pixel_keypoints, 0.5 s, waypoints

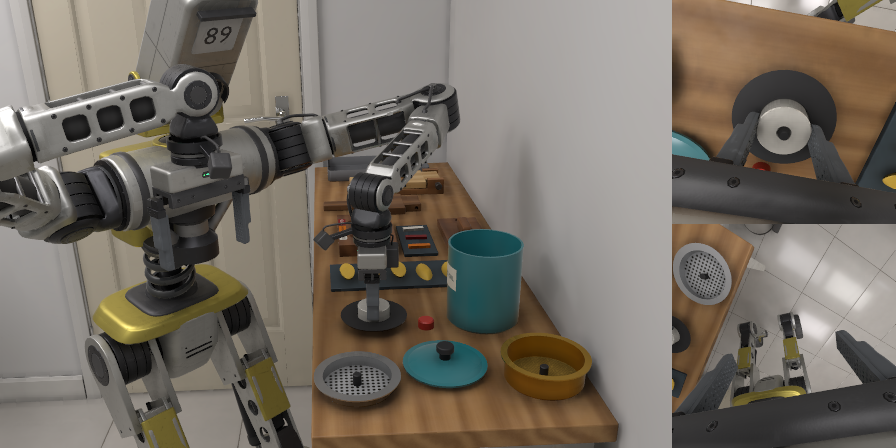R -175 30 911, 3 93 36, -72 27 -64, 110. L 66 142 1196, 4 93 36, 5 -36 93, 55. Base. Camera 603, -3 -93 -36

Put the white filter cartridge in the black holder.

R360404500408512499327554499 L535536505536616501536642509 B500500500
